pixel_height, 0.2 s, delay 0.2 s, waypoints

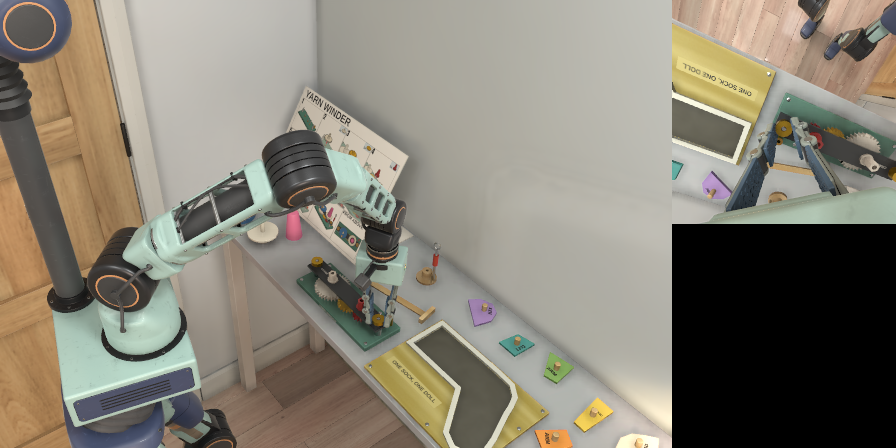R 93 1105 1043, 0 100 0, -97 0 25, 26. Base. Camera 1176, 0 63 77, 100 0 0

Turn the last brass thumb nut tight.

R377314070500503500512 B500500500
